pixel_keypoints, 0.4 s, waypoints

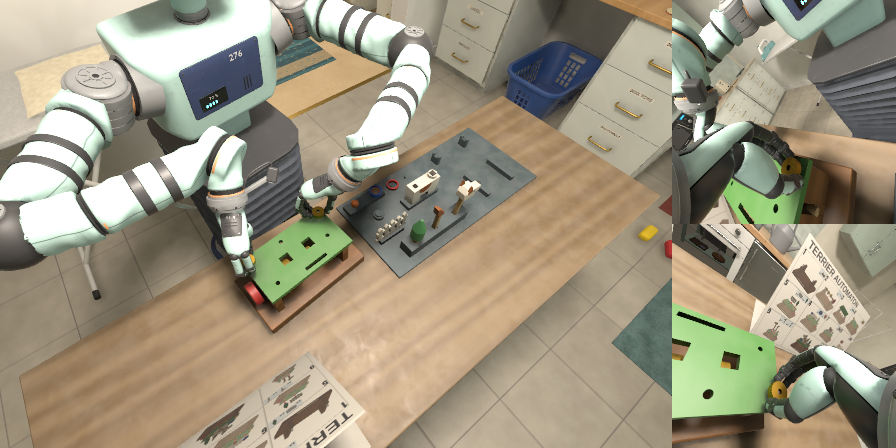R -163 66 646, 1 54 84, 7 84 -54, 21, tips 13 23 104, 20 55 105, 5 57 106. L -37 -28 706, 1 55 84, 100 -9 4, 20, tips 13 -22 105, 20 -55 105, 5 -56 106. Base. Camera 699, -1 -54 -84

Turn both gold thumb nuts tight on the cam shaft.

R396499501405538499420562504t500497500i500503500m500503500 L477419500490469511472488490t500503500i500498500m500496500 B500500500
